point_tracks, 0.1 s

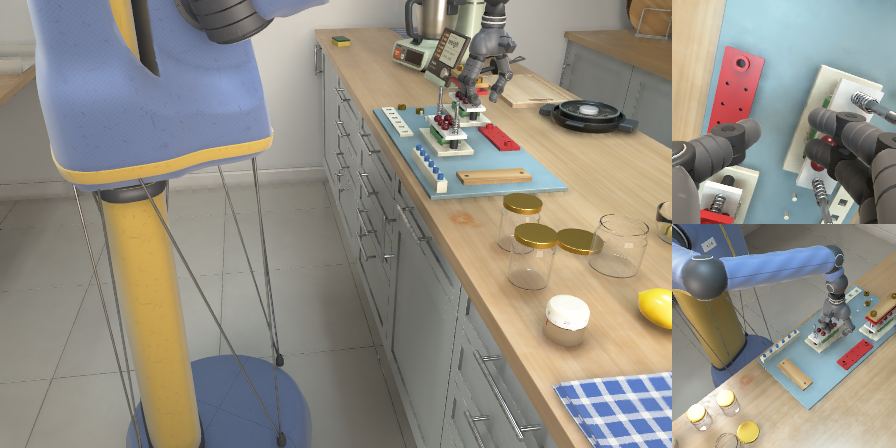R 394 -342 1535, 0 88 48, -92 19 -34, 39, tips 0 -32 177, 15 30 178, -15 30 178. Base. Camera 1518, 0 -87 -48
0: (488.8, 48.9, 1.477)
1: (492.1, 93.7, 1.545)
2: (473.6, 96.1, 1.525)
3: (0.000, -0.032, 0.177)
4: (0.015, 0.030, 0.178)
5: (-0.015, 0.030, 0.178)
base: (0.000, 0.000, 0.000)

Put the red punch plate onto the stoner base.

0: (498.8, 62.9, 1.522)
1: (502.6, 106.2, 1.586)
2: (483.0, 107.9, 1.574)
